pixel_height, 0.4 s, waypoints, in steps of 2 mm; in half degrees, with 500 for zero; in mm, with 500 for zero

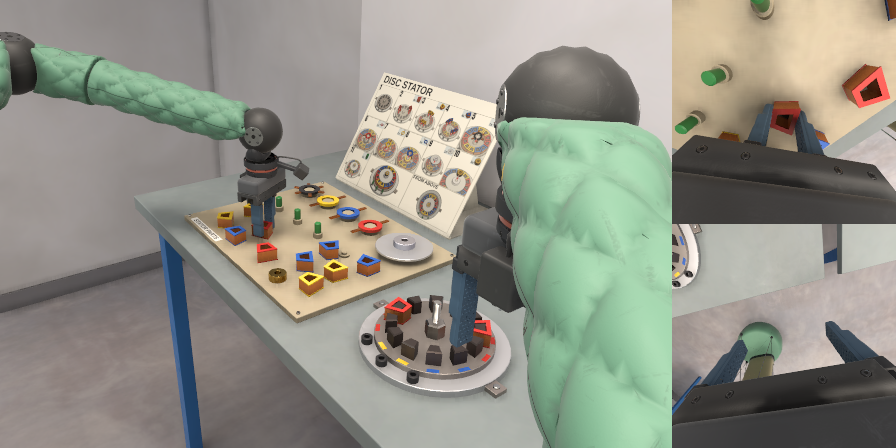R 150 313 382, 0 100 0, 57 0 -82, 110. L -143 556 1124, 0 100 0, -45 0 -89, 31. Camera 1437, 1 44 90, 100 -2 0

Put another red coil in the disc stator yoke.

R516367562 L263215453500500500469
